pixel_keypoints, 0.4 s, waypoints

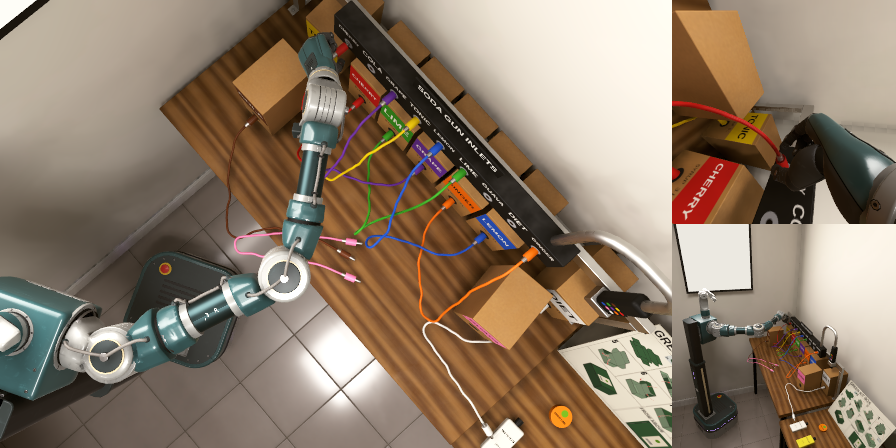R -6 -366 1096, 49 -41 77, -69 -73 5, 13, tips 15 27 124, 15 67 126, 6 43 74, -10 40 66, -21 39 60. Base. Camera 1338, 1 -9 -100

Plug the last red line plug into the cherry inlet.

R467262500500254500492242500t500505500i500492500m500500500r500500500l500500500 B500500500
